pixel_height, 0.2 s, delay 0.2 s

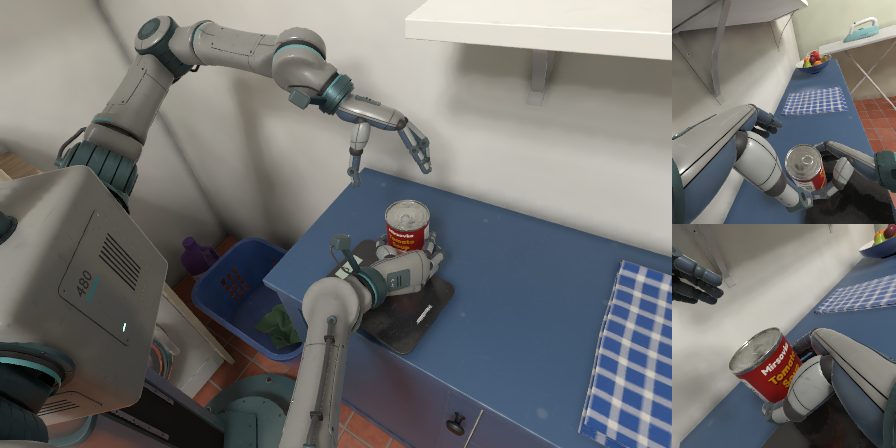R 56 509 429, 13 38 92, 99 1 -14, 69, tips 13 6 123, 21 91 122, 4 89 123, -13 88 119, -28 88 105. L 32 370 454, 9 92 -37, -99 13 7, 93, tips 15 10 122, 21 -103 119, 4 -105 123, -13 -106 119, -28 -102 98. Camera 600, -11 72 69, 99 15 0

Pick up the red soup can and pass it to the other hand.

R403245094500496500485t506544488i500482501m501484498r500494500 L400190209506513501500
